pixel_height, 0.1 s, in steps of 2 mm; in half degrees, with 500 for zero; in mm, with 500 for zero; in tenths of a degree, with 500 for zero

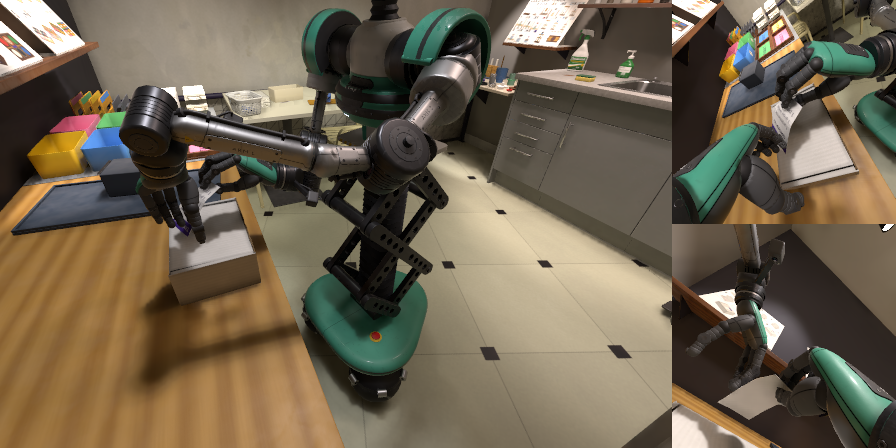R -253 292 554, -87 34 -36, -31 -94 -15, 0, tips 15 44 123, 21 56 124, 4 58 124, -13 56 121, -27 57 109. L -250 313 448, 10 99 -7, 60 -11 -79, 69, tips 15 -5 124, 21 -88 125, 4 -89 125, -12 -90 122, -28 -92 108. Base. Camera 1291, 0 57 82, 100 0 0

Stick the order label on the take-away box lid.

R206190496505500489500t501503500i499497499m500499499l500500500 L196233486497495501492t500496500i500504500m500505500r500504500l500505501 B500500500
